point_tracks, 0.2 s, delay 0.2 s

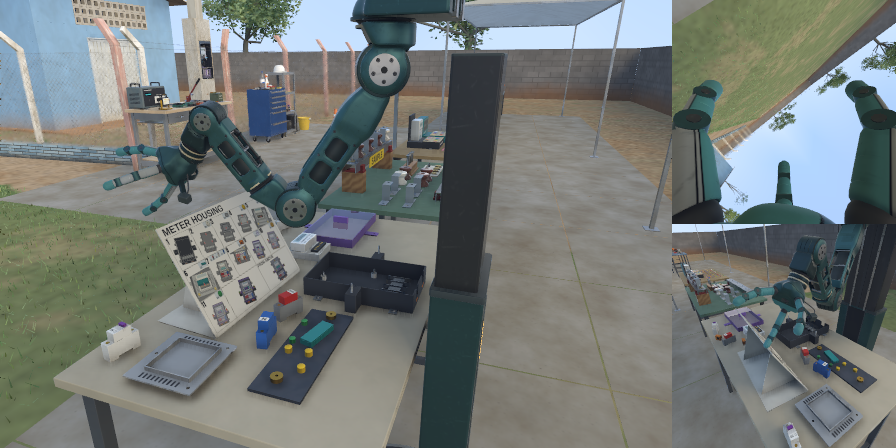R -468 -93 1025, -94 35 3, -29 -72 -63, 148, tips 0 -85 153, 73 42 152, -73 42 153. Base. Camera 646, 0 -94 -34
0: (176.1, 162.8, 1.021)
1: (147.0, 209.5, 1.077)
2: (103.9, 151.0, 0.972)
3: (0.000, -0.085, 0.153)
4: (0.073, 0.042, 0.152)
5: (-0.073, 0.042, 0.153)
base: (0.000, 0.000, 0.000)

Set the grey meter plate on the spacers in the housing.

0: (151.0, 197.0, 0.957)
1: (133.6, 254.4, 1.008)
2: (73.9, 198.7, 0.923)
3: (0.000, -0.084, 0.153)
5: (-0.073, 0.042, 0.152)
